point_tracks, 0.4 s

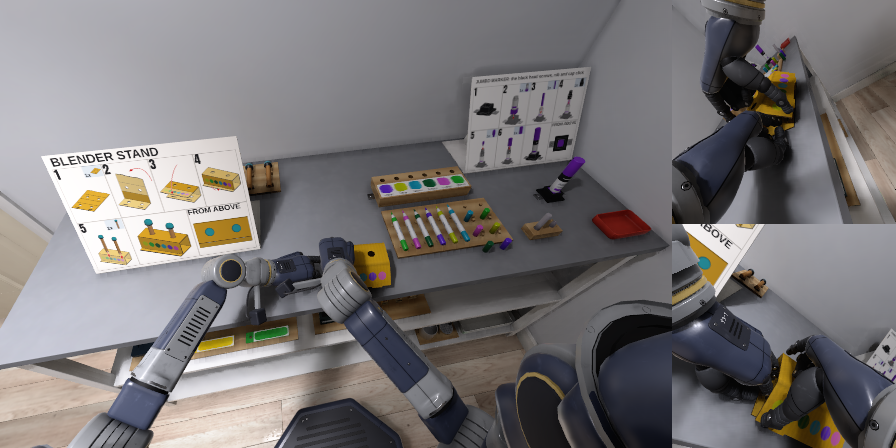R -18 99 687, -3 41 91, -9 -91 41, 70, tips 15 -11 122, 15 104 124, 6 44 74, -10 40 66, -21 39 60. L -67 159 714, 23 51 83, -89 46 -4, 0, tips 27 -76 98, 21 -112 122, 5 -40 64, -13 -113 120, -21 -38 54. Base. Head -11 51. Camera 647, 0 -63 -78
0: (328.0, 247.1, 0.578)
1: (329.2, 281.2, 0.669)
2: (326.2, 246.1, 0.706)
3: (0.015, -0.011, 0.122)
4: (0.015, 0.104, 0.124)
5: (0.006, 0.044, 0.074)
6: (-0.010, 0.040, 0.066)
7: (-0.021, 0.039, 0.060)
10: (292.3, 267.3, 0.614)
11: (305.4, 286.7, 0.714)
12: (312.3, 283.0, 0.714)
13: (0.027, -0.076, 0.098)
14: (0.021, -0.112, 0.122)
15: (0.005, -0.040, 0.064)
16: (-0.013, -0.113, 0.120)
17: (-0.021, -0.038, 0.054)
base: (0.000, 0.000, 0.000)
head: (-0.186, 0.889)

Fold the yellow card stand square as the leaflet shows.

0: (327.6, 244.1, 0.587)
1: (328.9, 277.8, 0.676)
2: (326.4, 249.4, 0.710)
3: (0.016, -0.006, 0.123)
5: (0.006, 0.043, 0.074)
10: (294.4, 269.0, 0.621)
11: (305.1, 288.8, 0.720)
12: (312.1, 285.3, 0.721)
14: (0.021, -0.095, 0.128)
16: (-0.013, -0.113, 0.119)
head: (-0.188, 0.889)
